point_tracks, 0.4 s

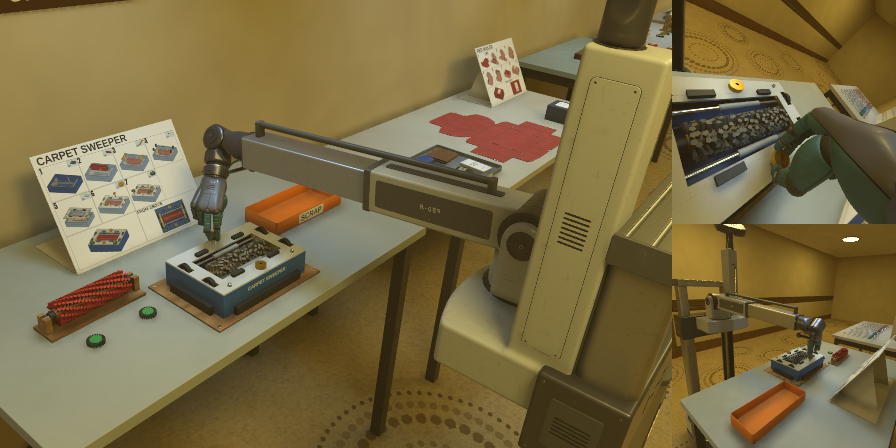R -298 21 1623, -7 88 47, -12 46 -88, 20, tips 13 30 121, 24 63 122, 6 66 123, -8 28 65, -17 31 57. Base. Camera 912, 8 -88 -48
0: (213.9, 187.9, 1.566)
1: (217.0, 227.9, 1.640)
2: (212.6, 235.5, 1.606)
3: (0.013, 0.030, 0.121)
4: (0.024, 0.063, 0.122)
5: (0.006, 0.066, 0.123)
6: (-0.008, 0.028, 0.065)
7: (-0.017, 0.031, 0.057)
base: (0.000, 0.000, 0.000)

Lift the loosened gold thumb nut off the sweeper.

0: (206.2, 182.2, 1.548)
1: (208.6, 224.1, 1.616)
2: (204.0, 228.5, 1.595)
3: (0.017, 0.048, 0.114)
4: (0.023, 0.056, 0.121)
5: (0.006, 0.055, 0.119)
6: (-0.008, 0.028, 0.063)
7: (-0.016, 0.031, 0.058)
